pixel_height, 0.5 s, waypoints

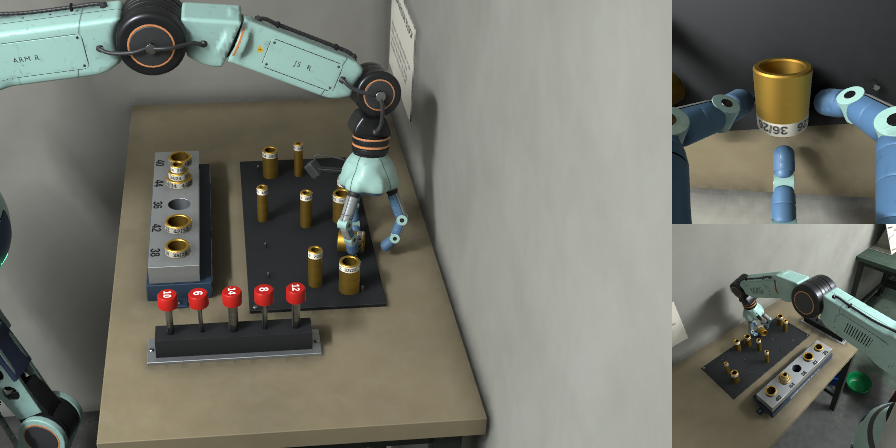R 59 1007 1519, -3 98 -22, 61 19 77, 50, tips 0 -33 147, 29 16 147, -29 17 146. Base. Camera 1028, 1 54 84, 100 -1 0

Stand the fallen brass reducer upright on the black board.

R364239021500500500478t500510498i490494497m510494497 B499500500
